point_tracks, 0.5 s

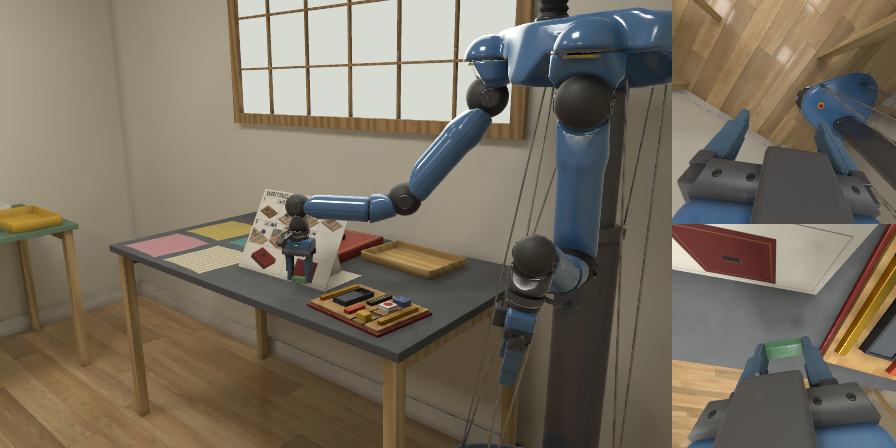R -113 162 1760, 1 97 25, 94 8 -34, 49. L 326 267 1080, -13 95 29, 28 -25 93, 94. Base. Camera 654, -2 -97 -25
0: (297.6, 238.0, 1.731)
1: (288.5, 274.1, 1.772)
2: (308.8, 276.5, 1.749)
10: (520.9, 306.6, 1.045)
11: (506.6, 350.1, 1.133)
12: (506.4, 378.7, 1.028)
base: (0.000, 0.000, 0.000)

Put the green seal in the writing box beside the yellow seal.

0: (323.5, 241.5, 1.661)
1: (315.9, 278.6, 1.706)
2: (332.8, 281.9, 1.676)
10: (521.2, 306.7, 1.045)
11: (506.8, 350.2, 1.133)
12: (506.7, 378.9, 1.027)
